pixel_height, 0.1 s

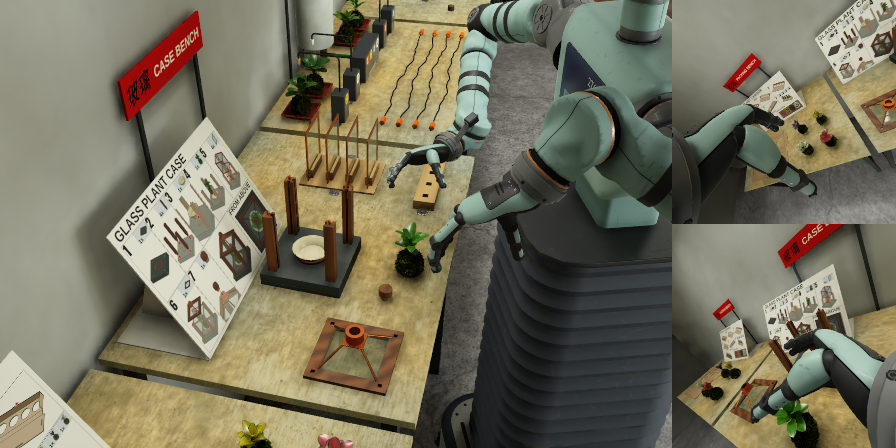R 143 812 1189, -16 23 -96, -99 -1 16, 81, tips 13 -11 103, 18 89 104, 3 90 105. L 154 555 655, 0 100 0, 100 0 8, 81, tips 13 10 103, 18 -89 104, 3 -89 105. Base. Camera 1007, -1 61 79, 100 2 0

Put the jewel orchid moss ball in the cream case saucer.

R416184184508505497500t500500500i499499501m500501500 L476256452
